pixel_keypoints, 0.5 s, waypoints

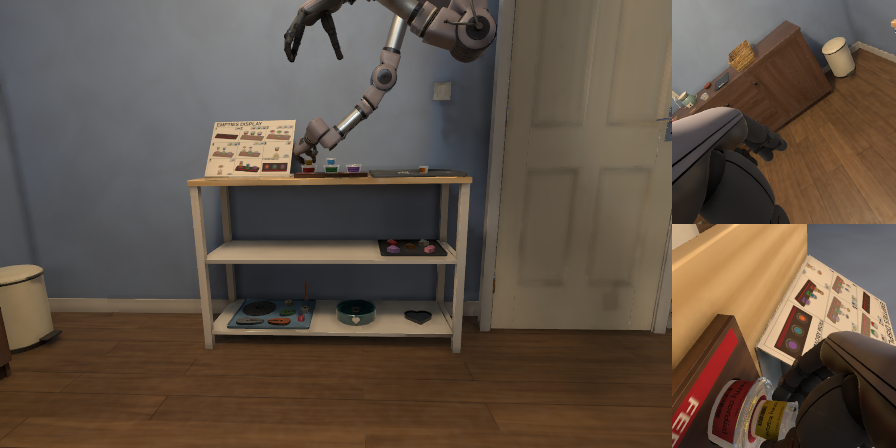R -125 -282 1591, 25 42 87, -95 -5 30, 33, tips 14 21 125, 22 69 126, 5 71 125, -11 41 61, -27 39 55. L -50 -408 859, 2 98 20, 100 -1 -3, 96, tips 15 12 123, 26 -105 124, 5 -106 125, -16 -106 122, -40 -102 103. Base. Camera 913, -2 -98 -20

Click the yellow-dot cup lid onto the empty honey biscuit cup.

R462380500479405498464405502t501492500i501511500m500510500r500499503l500499503 L477166500 B500500500
